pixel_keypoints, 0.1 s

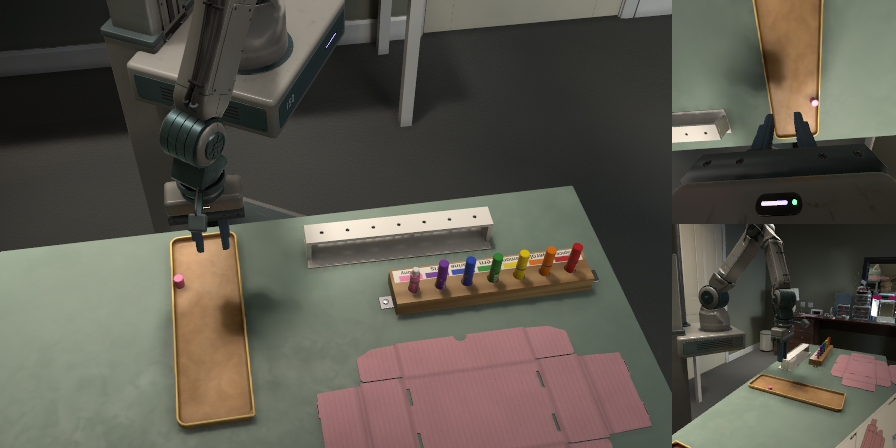R -192 28 1253, 0 65 76, -99 12 -10, 28. Base. Camera 1091, 0 -65 -76

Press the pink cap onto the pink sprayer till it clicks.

R337458515363533513333539513 B500500500
